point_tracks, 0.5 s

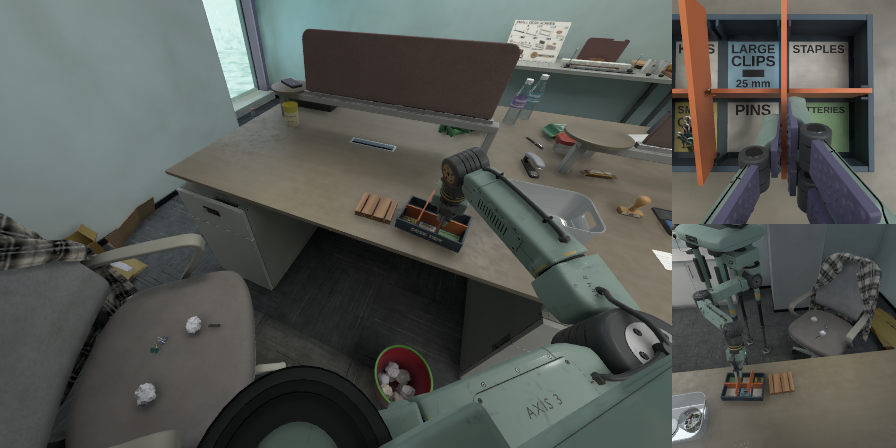R 322 -20 722, 22 40 89, 84 39 -38, 3. Base. Camera 1335, 0 -70 -72
0: (450.7, 196.6, 0.615)
1: (438.3, 215.0, 0.726)
2: (446.0, 217.9, 0.718)
base: (0.000, 0.000, 0.000)

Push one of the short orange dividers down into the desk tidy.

0: (448.6, 200.1, 0.622)
1: (437.4, 217.6, 0.733)
2: (444.1, 220.1, 0.726)
